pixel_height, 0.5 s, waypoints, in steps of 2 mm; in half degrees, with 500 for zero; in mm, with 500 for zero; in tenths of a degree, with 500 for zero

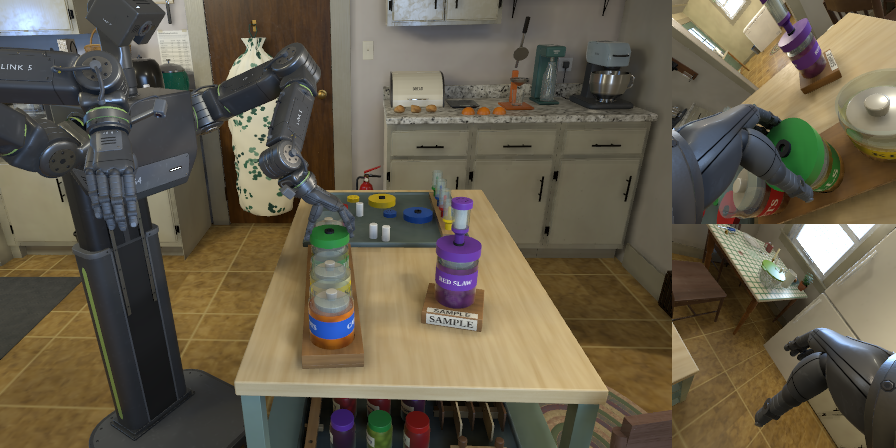R -314 262 686, 0 100 0, 32 0 -95, 81, tips 13 -10 103, 18 89 104, 3 90 105, -11 90 102, -24 88 86. L -26 455 1003, 0 100 0, -99 0 -16, 81, tips 13 10 103, 18 -88 104, 3 -87 105, -10 -84 102, -23 -83 88. Base. Camera 1447, -1 39 92, 100 2 0

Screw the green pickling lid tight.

R130208592500500500500 L328235494500589500490t500479504i500509503m500505501r500503500l500500500 B500500500
